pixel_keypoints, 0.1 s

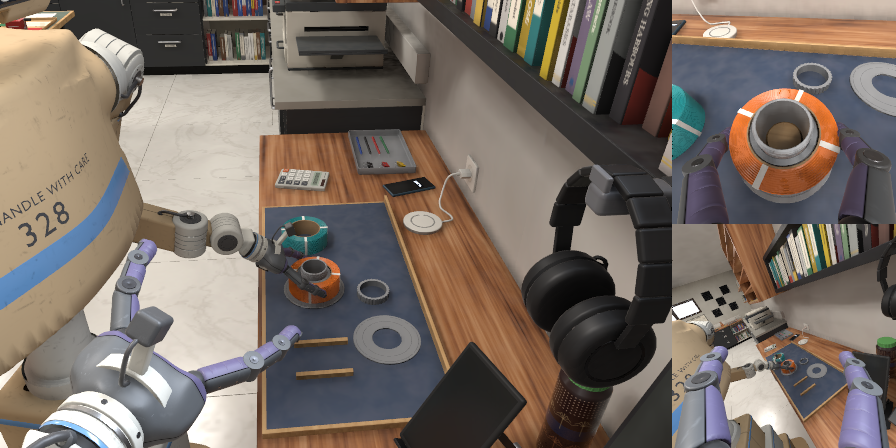R -105 63 490, 30 -46 84, 86 50 -4, 126, tips 0 -74 146, 0 74 147. L -53 116 1274, 73 41 55, 31 52 -80, 110, tips 0 63 147, 0 -63 147. Base. Camera 850, 1 -84 -54

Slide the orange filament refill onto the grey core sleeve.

R297751500309543500451669500 L434547502483600507468554497t500469501i500548497
